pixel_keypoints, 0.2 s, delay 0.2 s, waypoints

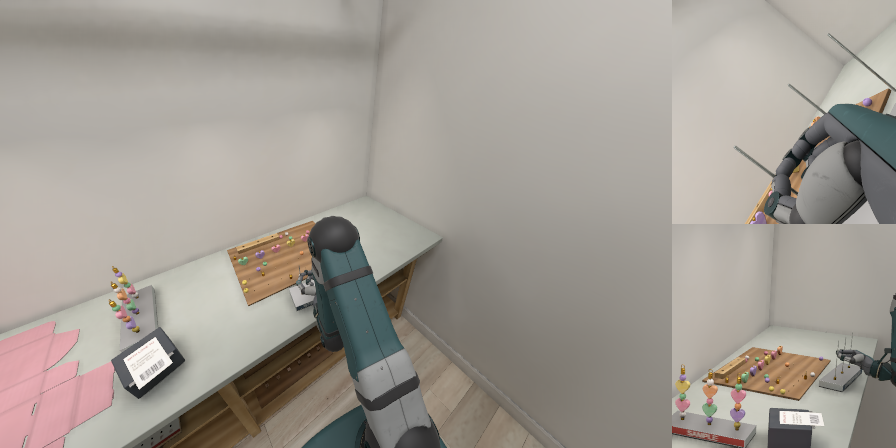R -128 179 784, -87 -37 33, 49 -50 72, 0, tips 17 39 107, 19 52 108, 6 45 64. Base. Camera 717, 0 -82 -57

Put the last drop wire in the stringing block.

R492601502460580498465572507t500503498i501497498m500500500 B500500500
